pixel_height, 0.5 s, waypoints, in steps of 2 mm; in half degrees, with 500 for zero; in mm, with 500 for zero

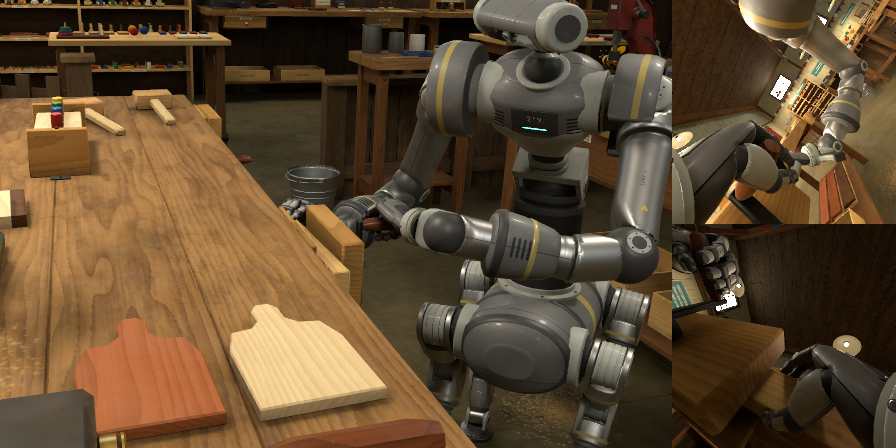R -69 496 1417, -50 9 -86, 3 -99 -12, 44, tips 13 10 105, 18 68 105, 3 67 105, -11 65 102, -24 63 92. L 95 479 1366, -49 70 51, 23 67 -70, 3, tips 13 -32 104, 18 -47 105, 3 -47 105, -10 -48 102, -23 -50 92. Camera 1302, 1 32 95, 100 -3 0

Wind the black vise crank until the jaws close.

R292228403500500500485t502531492i500483497m500490498r500495499l500500500 L368233402500500500500t500500500i500500500m500500500r500500500l500500500
